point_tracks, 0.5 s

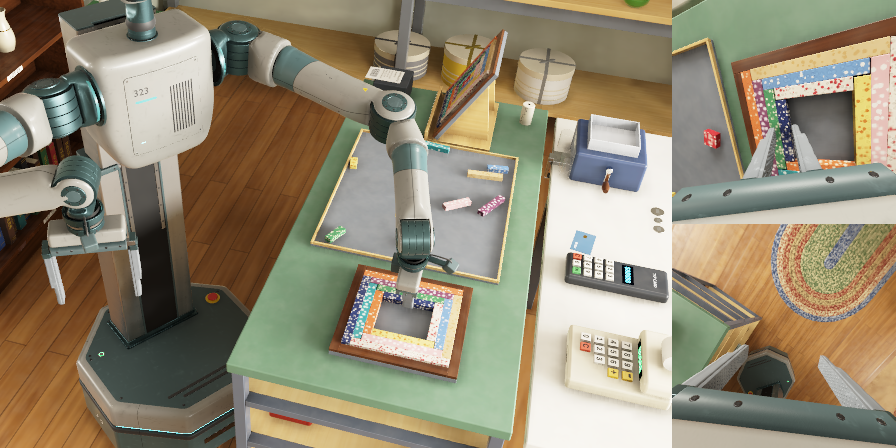R -444 127 1483, -5 76 65, -98 9 -18, 128. L 172 167 1835, 4 54 84, -26 82 -51, 29. Base. Camera 1341, 4 -76 -64
0: (88.9, 243.0, 1.406)
1: (139.0, 286.2, 1.497)
2: (57.6, 294.9, 1.469)
10: (411.0, 269.6, 1.734)
11: (406.6, 304.2, 1.822)
12: (411.0, 285.8, 1.848)
base: (0.000, 0.000, 0.000)

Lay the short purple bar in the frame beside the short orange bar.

0: (88.9, 242.8, 1.406)
1: (139.0, 286.0, 1.497)
2: (57.6, 294.7, 1.470)
10: (440.3, 229.3, 1.754)
11: (435.8, 267.6, 1.837)
12: (436.0, 249.9, 1.866)
